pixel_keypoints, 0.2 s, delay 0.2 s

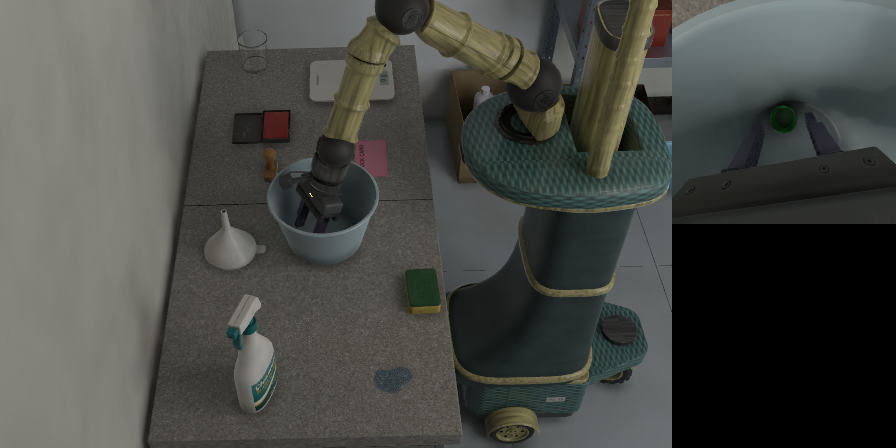R -62 16 1832, -28 76 59, -47 -64 60, 57. Camera 1409, -3 -67 -74

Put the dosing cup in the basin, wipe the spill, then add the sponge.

R501393470494481469475444473
